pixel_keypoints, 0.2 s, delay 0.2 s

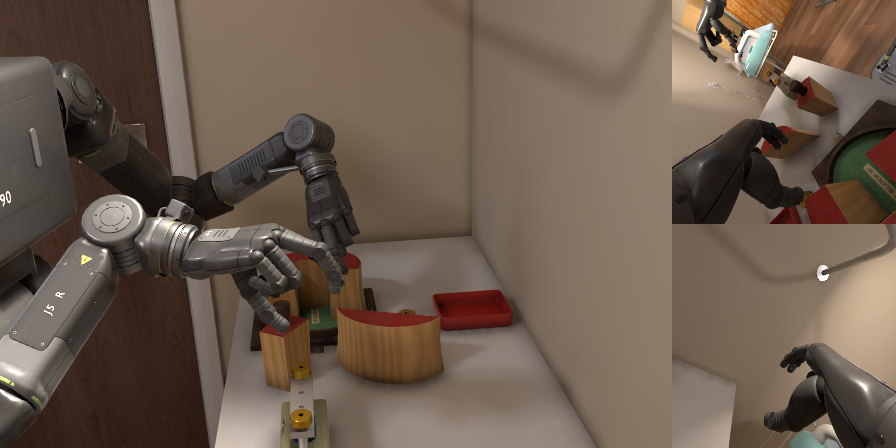R -34 87 843, 67 72 14, 72 -59 -37, 70, tips 15 4 125, 23 89 126, 6 89 125, -10 40 66, -22 39 59. L 6 59 1281, 38 88 29, 8 -34 94, 67, tips 15 -6 124, 24 -88 125, 6 -87 125, -10 -40 66, -22 -39 59. Base. Camera 653, -6 -94 -35

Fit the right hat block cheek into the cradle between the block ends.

R395499499441648501500579499t500500500i500500500m500500500r500500500l500500500 L502481435535566433525597435t500500500i500500500m500500500r500500500l501500500 B500500500
